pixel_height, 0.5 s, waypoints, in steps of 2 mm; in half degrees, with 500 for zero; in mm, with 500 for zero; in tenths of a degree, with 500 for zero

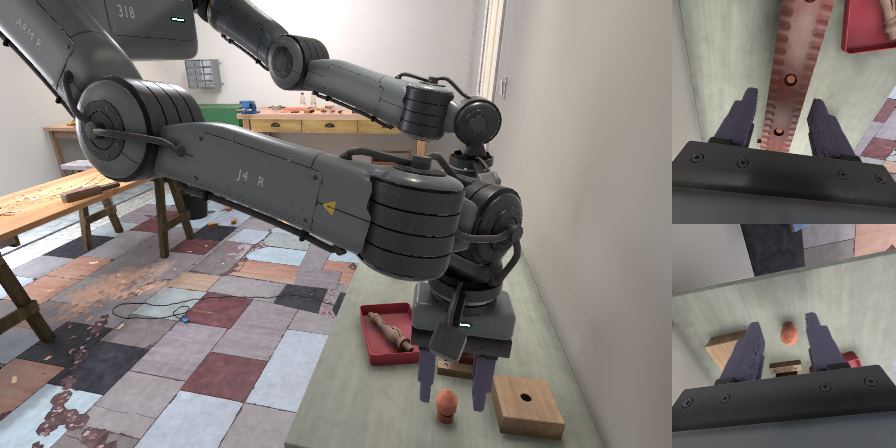R 121 343 335, 0 100 0, -97 0 24, 46. L 218 298 633, 0 100 0, -97 0 24, 56. Base. Camera 1123, -1 38 92, 100 3 0

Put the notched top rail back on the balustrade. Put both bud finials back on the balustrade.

R451387390 L430213427501535500500 B500500500
